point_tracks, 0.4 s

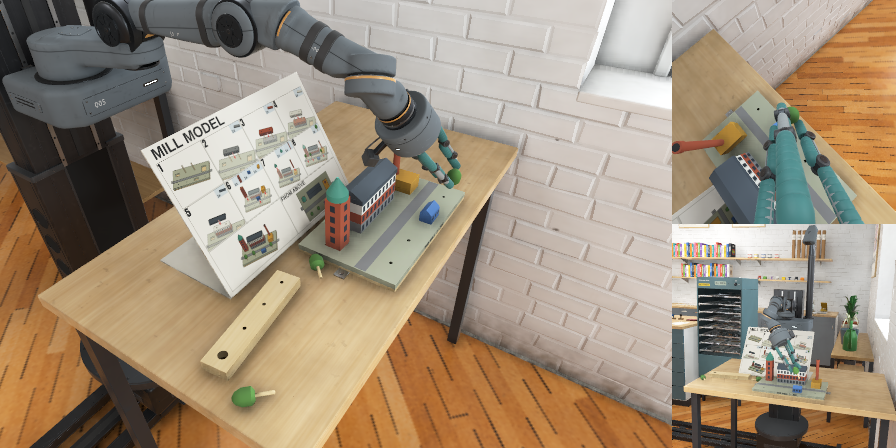R 217 -102 951, 56 42 72, 74 13 -66, 33. Base. Camera 650, 0 -79 -61
0: (418.6, 138.6, 0.865)
1: (433.0, 170.8, 0.969)
2: (456.9, 172.4, 0.934)
base: (0.000, 0.000, 0.000)

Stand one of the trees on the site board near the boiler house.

0: (422.6, 131.7, 0.901)
1: (435.4, 167.9, 1.000)
2: (455.7, 164.0, 0.977)
